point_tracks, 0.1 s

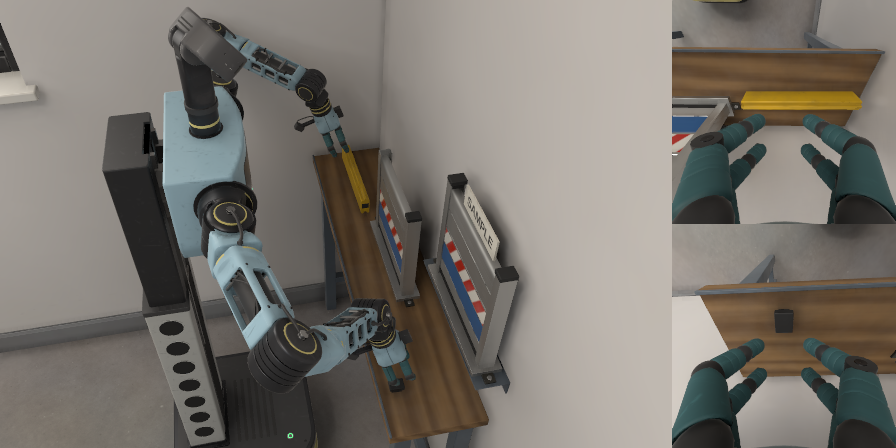R 145 322 1422, 35 64 69, -16 -68 71, 40, tips 18 -28 131, 19 28 131, -19 27 131, -19 -27 131. L 6 -230 1847, 33 63 70, -19 -68 71, 38, tips 19 27 131, 19 -27 131, -19 -28 131, -19 27 131. Base. Camera 1309, -1 -72 -69
0: (384.0, 339.5, 1.339)
1: (402.9, 378.1, 1.401)
2: (396.7, 355.7, 1.443)
3: (0.018, -0.028, 0.131)
4: (0.019, 0.028, 0.131)
5: (-0.019, 0.027, 0.131)
6: (-0.019, -0.027, 0.131)
10: (323.0, 113.0, 1.763)
11: (335.2, 138.3, 1.867)
12: (339.1, 150.1, 1.826)
13: (0.019, 0.027, 0.131)
14: (0.019, -0.027, 0.131)
15: (-0.019, -0.028, 0.131)
16: (-0.019, 0.027, 0.131)
base: (0.000, 0.000, 0.000)

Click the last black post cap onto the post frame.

0: (383.2, 340.2, 1.339)
1: (402.2, 378.8, 1.400)
2: (396.1, 356.4, 1.442)
3: (0.019, -0.029, 0.131)
5: (-0.019, 0.028, 0.131)
6: (-0.019, -0.028, 0.131)
10: (322.9, 113.0, 1.762)
11: (335.1, 138.3, 1.867)
12: (339.0, 150.1, 1.826)
base: (0.000, 0.000, 0.002)
